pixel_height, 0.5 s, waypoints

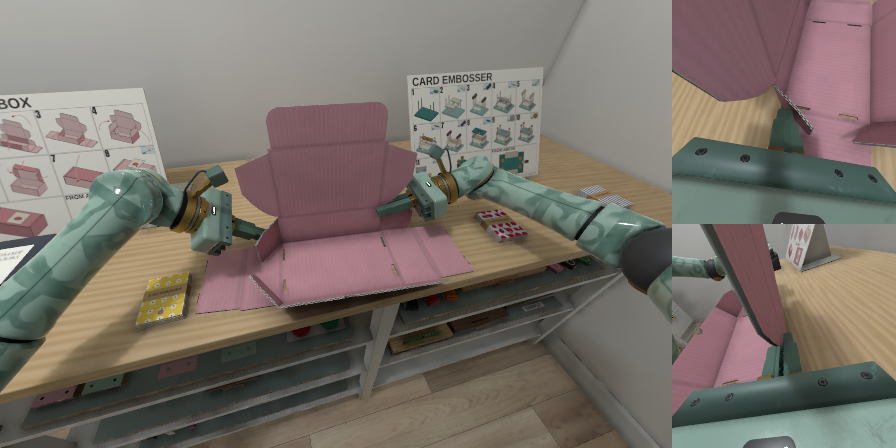R 99 340 424, -95 29 -15, -14 5 99, 2. L -153 353 360, 64 69 34, 24 24 -94, 0. Base. Head -16 42. Camera 408, 0 67 74, 100 0 0

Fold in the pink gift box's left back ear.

R380208067501501501498 L275236056512493517500 B500500500 E500500
